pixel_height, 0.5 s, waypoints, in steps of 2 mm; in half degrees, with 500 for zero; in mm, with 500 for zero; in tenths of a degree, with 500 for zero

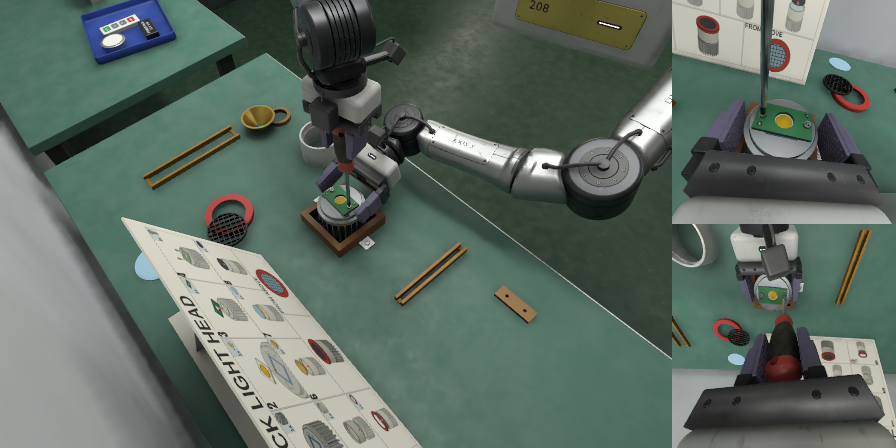R -21 479 481, 0 100 -1, 80 0 -60, 33. L -33 648 505, -69 26 -67, -70 0 72, 87. Base. Camera 1537, -6 82 57, 100 7 0

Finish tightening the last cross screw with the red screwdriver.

R343141527500572500467 L342198445500500500490 B500500500
